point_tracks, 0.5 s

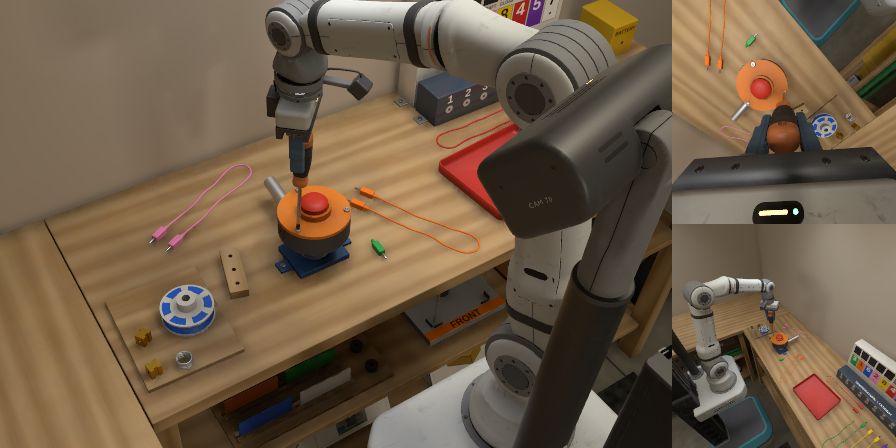R -54 -102 1229, -3 70 71, -17 70 -70, 31. Base. Camera 1920, 2 -71 -71
0: (298.7, 88.9, 1.143)
1: (302.4, 143.8, 1.247)
2: (295.7, 165.9, 1.211)
base: (0.000, 0.000, 0.000)

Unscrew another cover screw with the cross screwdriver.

0: (297.2, 88.3, 1.148)
1: (286.2, 148.8, 1.241)
2: (309.5, 159.0, 1.226)
